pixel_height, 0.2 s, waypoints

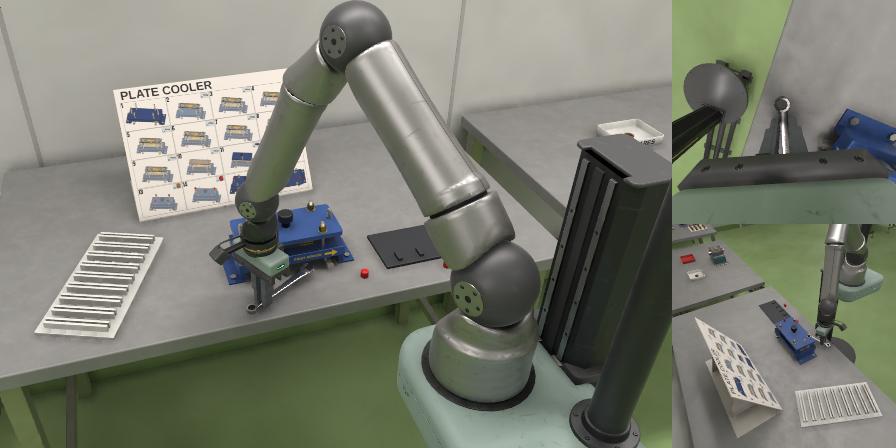R -128 838 952, 0 100 -1, -71 0 70, 12. Camera 856, 1 57 82, 100 -2 0

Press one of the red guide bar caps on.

R262298014500500499488
